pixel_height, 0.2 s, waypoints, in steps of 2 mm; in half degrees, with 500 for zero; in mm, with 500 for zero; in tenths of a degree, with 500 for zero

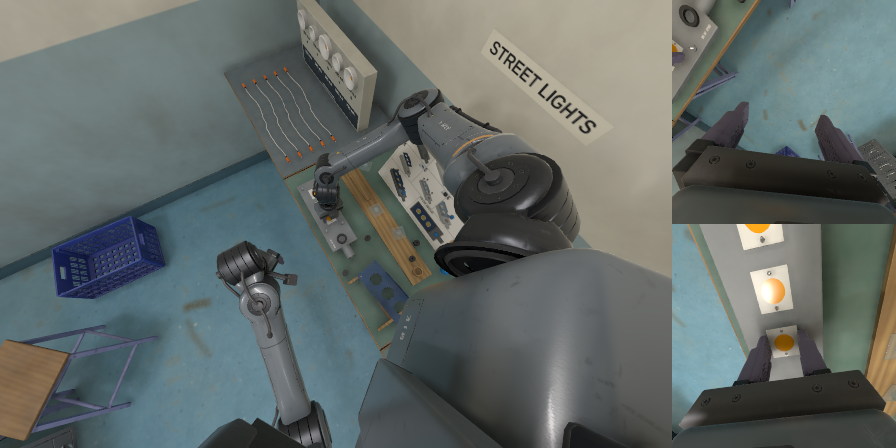R -26 879 358, 0 100 -1, 87 0 49, 39. L -184 669 90, 0 100 0, -42 0 -91, 94. Base. Camera 1725, 0 94 35, 100 0 0

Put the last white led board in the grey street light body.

R328216421500500500495 L268277528 B500500500
